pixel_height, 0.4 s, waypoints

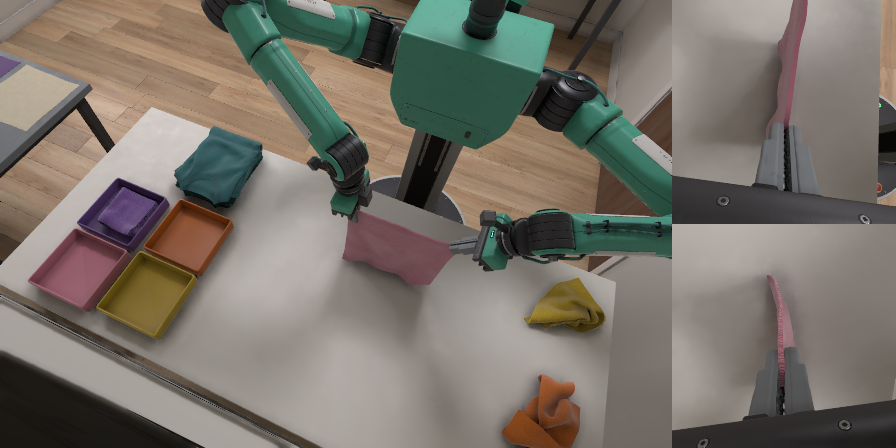R 78 817 496, 17 98 -4, 41 -3 91, 3. L 299 783 400, -53 80 26, 41 -3 91, 3. Base. Camera 1049, 3 86 50, 100 -4 0

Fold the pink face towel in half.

R348230206504501499501 L449263241505500498501 B500500500
